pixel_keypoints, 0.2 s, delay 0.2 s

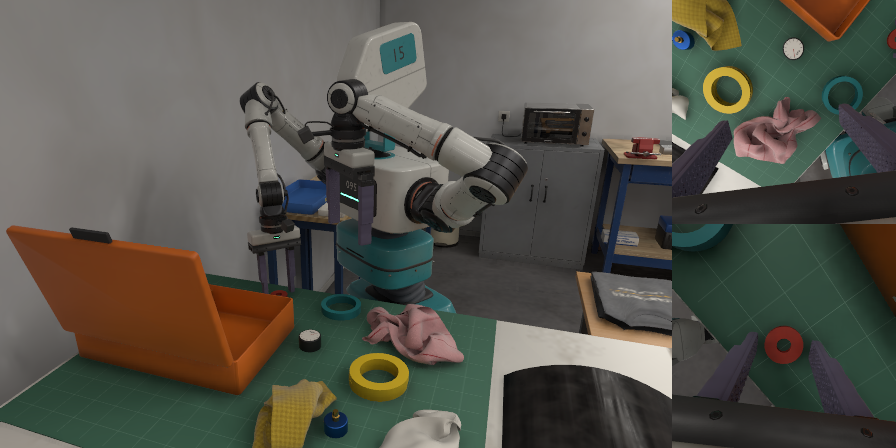R -153 174 1298, 5 96 27, -91 15 -40, 61. L 26 7 995, 1 94 34, -43 -30 85, 126. Base. Camera 629, -1 -94 -34

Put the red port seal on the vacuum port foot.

R438533500458592502426603499 L511418500 B500500500
